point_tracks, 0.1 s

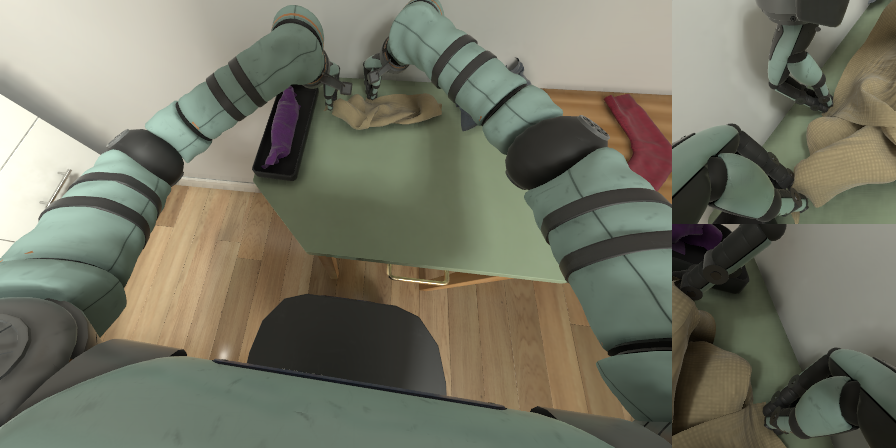R 91 -329 570, 6 38 92, -43 -82 37, 0, tips 13 38 105, 19 42 106, 4 38 105. L -11 -285 525, 4 34 94, -28 91 -31, 0, tips 13 -31 106, 17 -43 106, 3 -40 106. Base. Camera 1203, -4 -33 -94
0: (376.1, 40.3, 0.459)
1: (372.9, 96.2, 0.566)
2: (369.1, 91.4, 0.573)
3: (0.013, 0.038, 0.105)
4: (0.019, 0.042, 0.106)
5: (0.004, 0.038, 0.105)
10: (326.4, 46.3, 0.413)
11: (329.0, 104.7, 0.522)
12: (331.5, 98.4, 0.529)
13: (0.013, -0.031, 0.106)
14: (0.017, -0.043, 0.106)
15: (0.003, -0.040, 0.106)
base: (0.000, 0.000, 0.000)

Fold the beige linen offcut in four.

0: (377.9, 36.9, 0.452)
1: (373.8, 93.7, 0.560)
2: (369.9, 88.8, 0.567)
3: (0.014, 0.051, 0.100)
4: (0.017, 0.032, 0.101)
5: (0.004, 0.033, 0.103)
10: (326.2, 45.3, 0.410)
11: (328.8, 104.2, 0.520)
12: (331.3, 97.8, 0.526)
13: (0.014, -0.049, 0.099)
14: (0.017, -0.033, 0.102)
15: (0.004, -0.034, 0.103)
